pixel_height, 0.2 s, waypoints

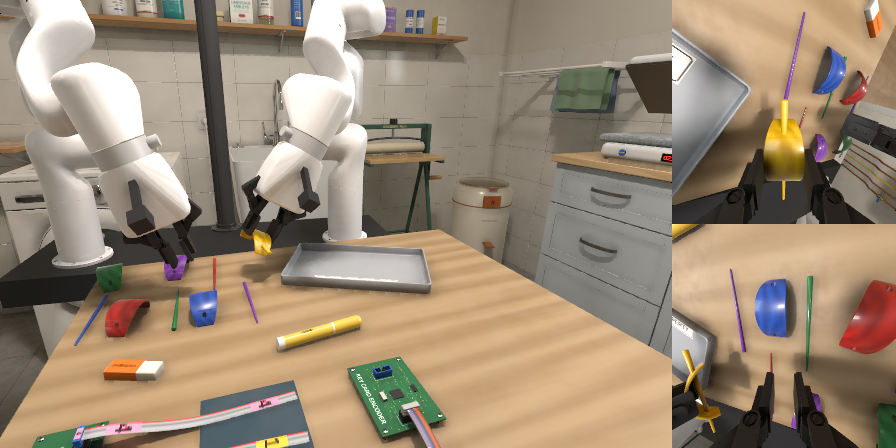R -256 226 554, 31 95 9, -90 32 -29, 20. L -132 214 638, -47 86 -21, -70 -51 -50, 39. Camera 309, 0 32 95, 100 0 0

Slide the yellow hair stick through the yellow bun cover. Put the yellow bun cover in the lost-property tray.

R199249075494496517500 L292222094511483489490
